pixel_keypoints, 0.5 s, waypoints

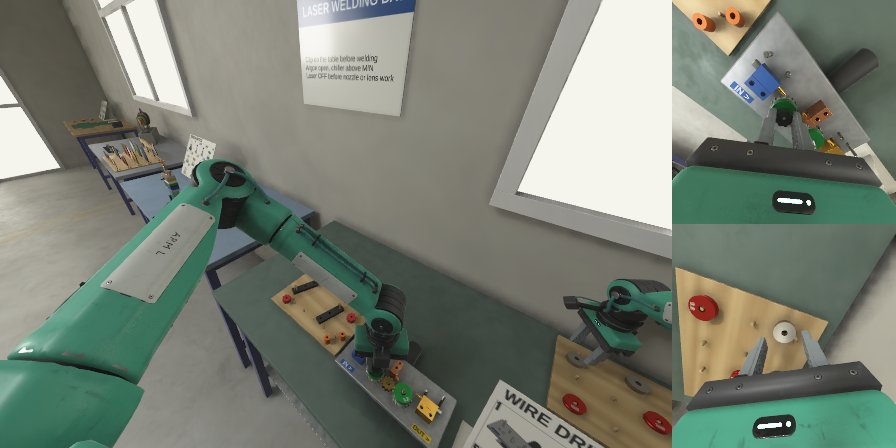R 650 328 634, 0 83 55, 22 -54 82, 51. L 97 338 578, 0 84 54, 100 4 -7, 22. Base. Camera 689, 0 -84 -55

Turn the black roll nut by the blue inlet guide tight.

R774643500 L544665498546714490532704507 B500500500
